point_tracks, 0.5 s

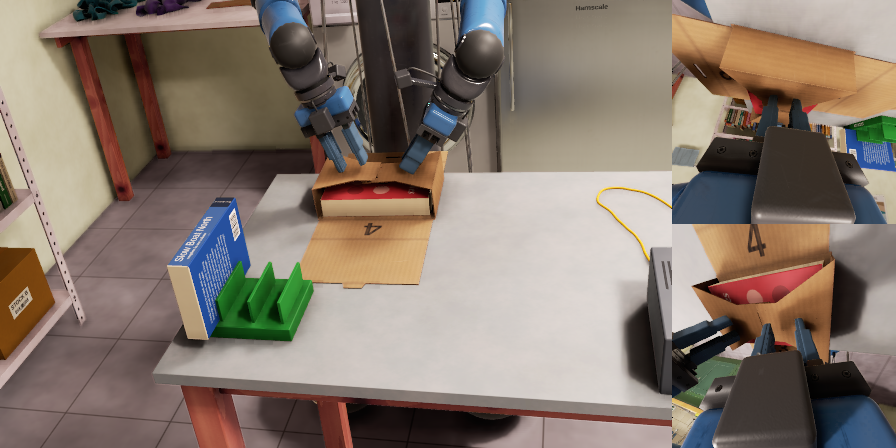R 26 -112 1411, 43 81 40, -87 27 40, 32. L 129 -109 1387, -43 71 56, -22 52 -82, 20. Base. Camera 700, -13 -85 -51
0: (319.6, 99.3, 1.364)
1: (362.9, 154.3, 1.401)
2: (337.0, 163.3, 1.422)
10: (445.1, 105.0, 1.320)
11: (408.1, 165.3, 1.371)
12: (411.3, 154.7, 1.404)
base: (0.000, 0.000, 0.000)

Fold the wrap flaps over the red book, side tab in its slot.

0: (286.6, 95.9, 1.380)
1: (334.8, 146.9, 1.412)
2: (312.8, 157.5, 1.433)
10: (435.2, 97.2, 1.315)
11: (401.8, 165.8, 1.351)
12: (408.3, 145.1, 1.415)
